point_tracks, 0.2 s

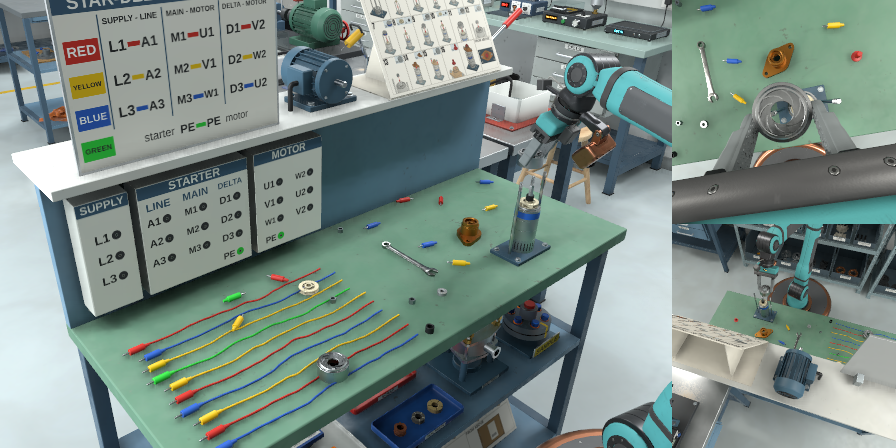R 439 -151 1430, -30 64 71, 75 -30 58, 57. Base. Camera 811, 2 -87 -48
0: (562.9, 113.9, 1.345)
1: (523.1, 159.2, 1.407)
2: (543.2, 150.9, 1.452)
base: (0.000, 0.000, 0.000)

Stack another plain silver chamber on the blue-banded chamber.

0: (568.0, 120.4, 1.365)
1: (529.2, 164.1, 1.430)
2: (547.8, 156.4, 1.471)
